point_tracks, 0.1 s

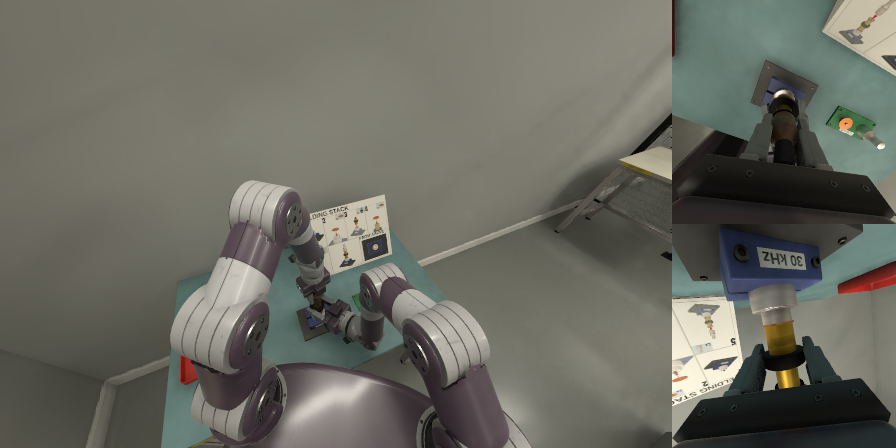R -71 288 801, -79 -21 58, -58 58 -58, 51. L -68 241 753, 1 71 71, 81 -42 42, 33. Base. Camera 888, 0 -71 -70
0: (342.3, 318.8, 0.732)
1: (321.2, 295.9, 0.822)
2: (308.7, 311.4, 0.780)
10: (311.9, 275.3, 0.668)
11: (321.3, 290.4, 0.764)
12: (307.9, 299.2, 0.742)
base: (0.000, 0.000, 0.000)

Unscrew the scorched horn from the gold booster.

0: (342.2, 318.8, 0.732)
1: (320.3, 296.9, 0.818)
2: (309.6, 310.3, 0.783)
10: (312.2, 275.3, 0.668)
11: (316.3, 292.2, 0.759)
12: (313.5, 297.3, 0.746)
